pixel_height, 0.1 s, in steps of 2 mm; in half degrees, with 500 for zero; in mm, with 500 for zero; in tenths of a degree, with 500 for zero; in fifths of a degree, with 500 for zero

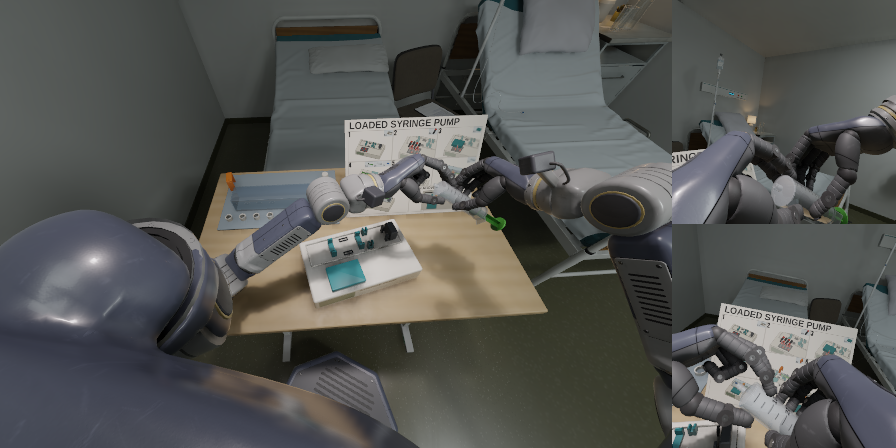R 248 356 327, -44 88 19, 15 -14 98, 26, tips 15 25 124, 21 66 125, 4 66 125, -12 64 122, -28 64 109. L 215 343 332, 88 45 -13, -39 56 -73, 22, tips 16 -26 124, 25 -64 126, 7 -63 126, -11 -43 56, -22 -42 51. Base. Head 26 54. Camera 1494, 0 81 59, 100 0 0

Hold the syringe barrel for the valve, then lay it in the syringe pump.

R457195569500500500484t502527491i499485496m500492498r500495498l500498500 L442189576500500500485t501466486i496518493m499517493r500500500l501500500 B500500500
